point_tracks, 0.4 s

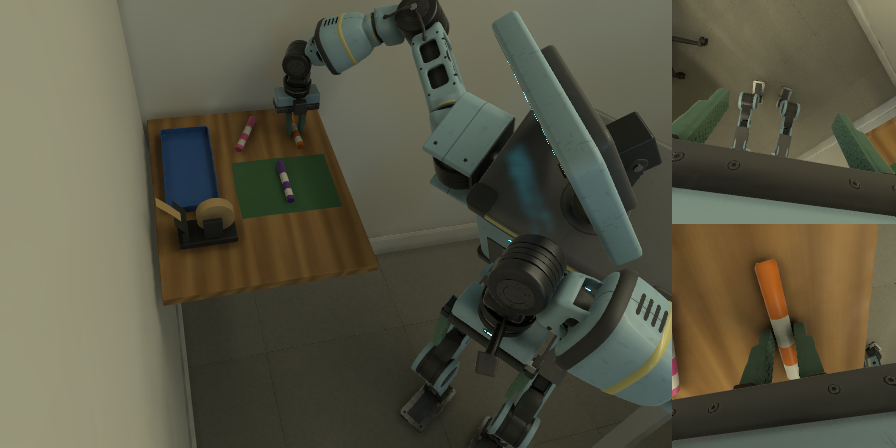R -110 -253 1483, -10 67 74, 95 -16 27, 22. L 197 194 787, -10 66 74, -76 -53 37, 110. Base. Camera 963, 10 -66 -74
0: (295.9, 89.8, 1.395)
1: (286.1, 128.8, 1.477)
2: (301.4, 127.1, 1.489)
10: (501.5, 314.9, 0.698)
11: (436.3, 332.8, 0.812)
12: (515.1, 390.3, 0.763)
base: (0.000, 0.000, 0.000)

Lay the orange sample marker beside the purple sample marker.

0: (296.0, 86.6, 1.387)
1: (288.0, 125.8, 1.472)
2: (299.6, 124.5, 1.480)
